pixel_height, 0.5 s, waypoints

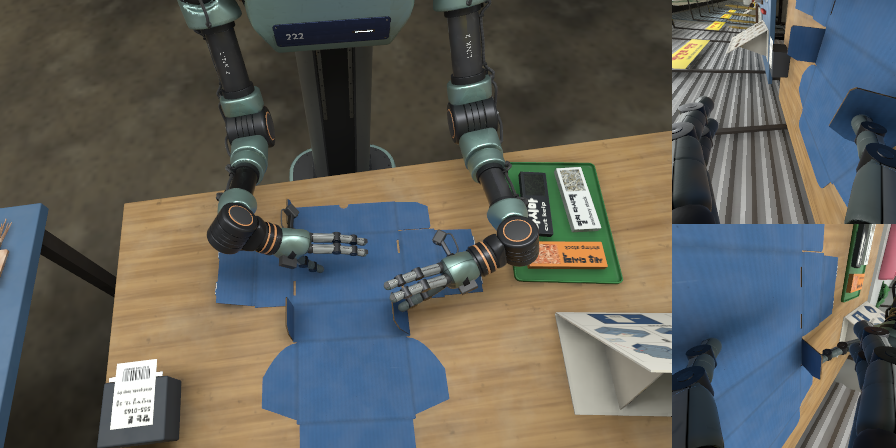R -42 849 340, 76 64 0, 64 -76 2, 126, tips 0 -72 147, 12 74 147, -12 74 147. L 77 793 236, -90 22 -37, 20 98 8, 126, tips 0 76 145, 12 -74 147, -12 -74 147. Base. Camera 922, -5 90 44, 100 5 0

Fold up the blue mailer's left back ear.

R336260054501500496500t500471483i500500500m500500500 L379306082500500501499t500498501i500500500m500500500 B500500500
